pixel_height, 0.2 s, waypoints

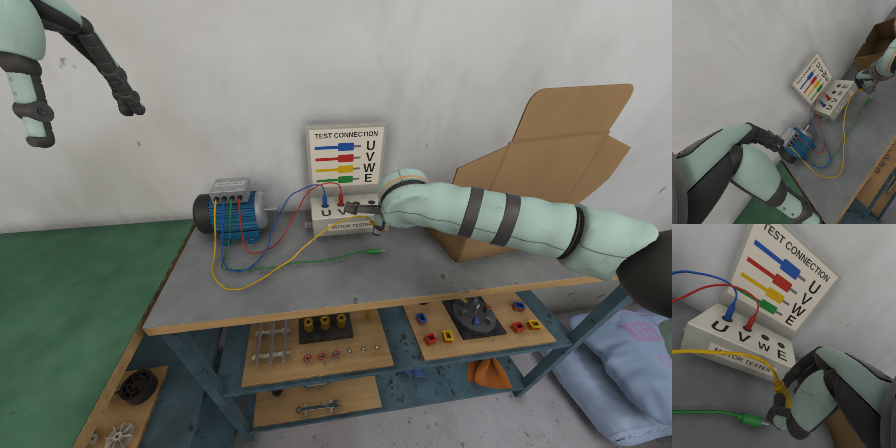R 91 349 454, -16 97 20, 27 -15 95, 2, tips 15 28 90, 15 48 91, 6 36 56. L -216 55 235, 0 100 0, -3 0 -100, 81, tips 13 10 103, 18 -89 104, 3 -90 105. Base. Camera 433, 0 60 80, 100 1 0

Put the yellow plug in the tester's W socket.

R370209102511511528498t501507498i501494497m500500498 L092116378500500500500 B500500500
